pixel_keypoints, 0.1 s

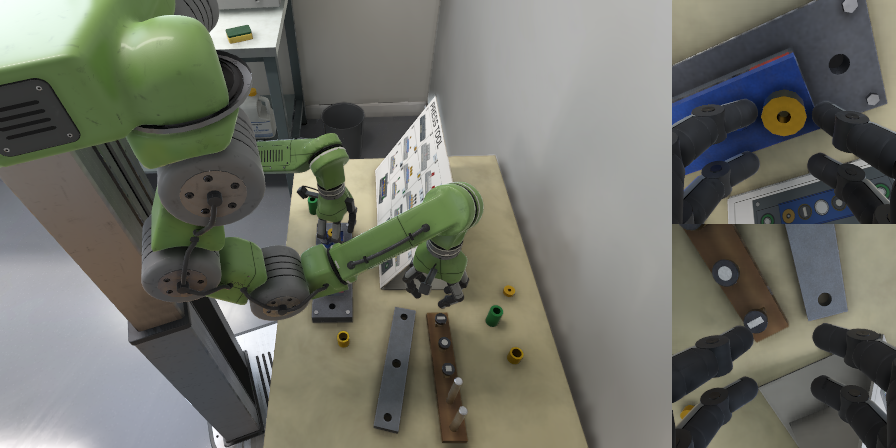R 196 135 883, 5 64 77, -89 -33 33, 35, tips 18 -26 146, 18 25 146, -18 25 146, -18 -26 147. L 9 25 1081, 12 65 75, 42 -71 56, 32, tips 18 24 147, 18 -24 147, -18 -23 147, -18 24 146. Base. Camera 927, -5 -64 -77

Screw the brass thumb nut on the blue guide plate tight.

R603547500606605501583592499t500500500i500500500m500500500r500501499 L497461503502497507504522503t500500500i500499500m500500500r500499500 B500500500
